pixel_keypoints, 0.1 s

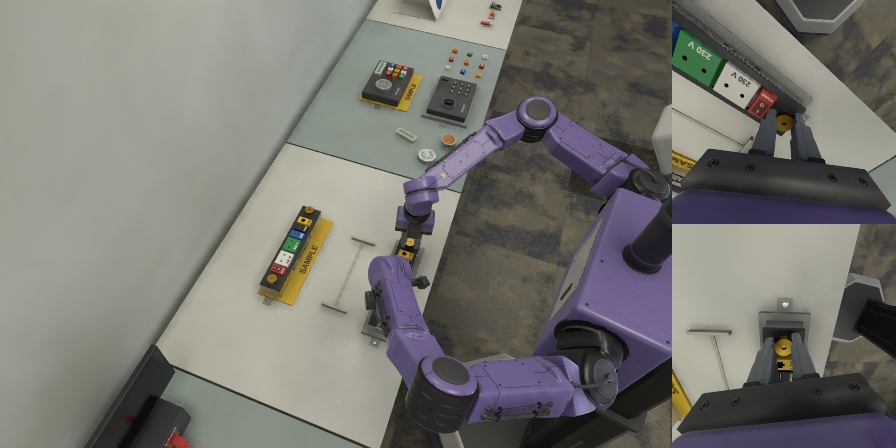R 202 49 1351, -1 59 80, 99 13 -9, 23. L 113 230 1215, 0 59 80, 10 80 -59, 23. Base. Camera 1178, 1 -59 -80

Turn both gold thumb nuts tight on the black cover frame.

R578485499568520502577529497 L549603499543647501546629497 B500500500
